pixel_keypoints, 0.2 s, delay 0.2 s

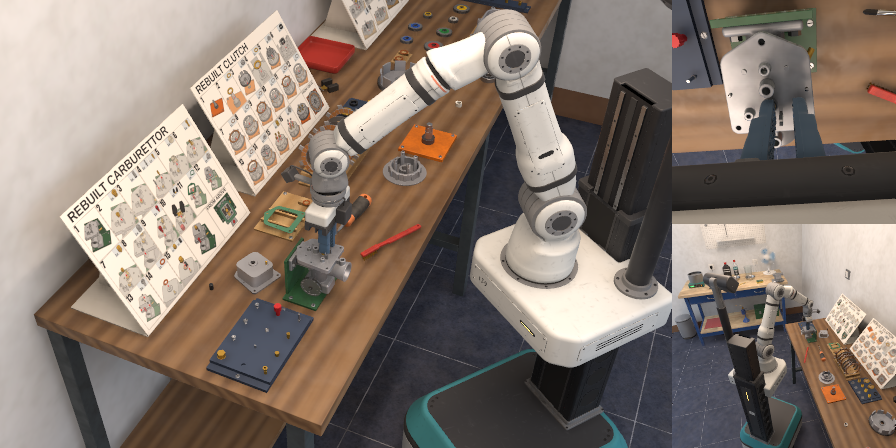R -18 41 1685, -2 76 65, 42 -58 70, 14. Base. Camera 2119, 0 -75 -66

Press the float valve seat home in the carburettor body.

R490467504486544503495526505 B500500500
